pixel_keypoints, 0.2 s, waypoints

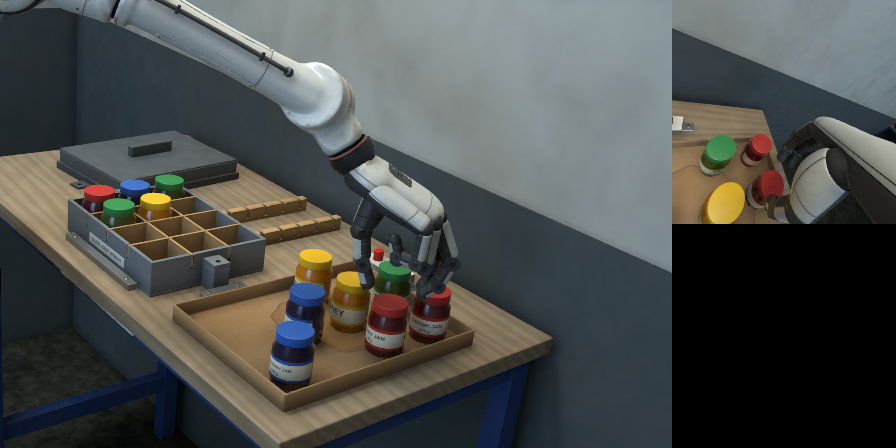R 87 81 1354, -9 92 38, 99 12 -4, 59, tips 22 27 177, 33 106 178, 9 107 178, -14 57 94, -31 55 85. Base. Camera 690, 12 -92 -38

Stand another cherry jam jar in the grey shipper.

R569466501530576501588587501t500500500r500500500l501500499 B500500500
